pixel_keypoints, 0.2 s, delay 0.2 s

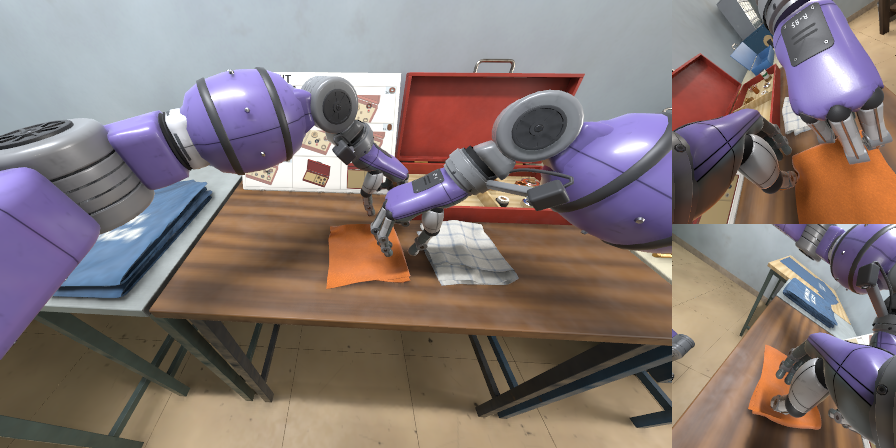R 110 39 377, 0 75 66, -99 -10 11, 25, tips 15 27 125, 24 67 126, 6 67 126, -10 40 66. L 91 -31 455, -1 74 67, -97 17 -19, 24, tips 15 -27 124, 23 -66 125, 6 -66 125, -10 -40 66. Base. Head 3 41. Camera 1152, 0 -75 -66

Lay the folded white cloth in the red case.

R581441497579535497549530498t500500499i500500500m500500500r500500500 L554389495532477495554472497t500500500i500500500m500500500r500500500 B500500500
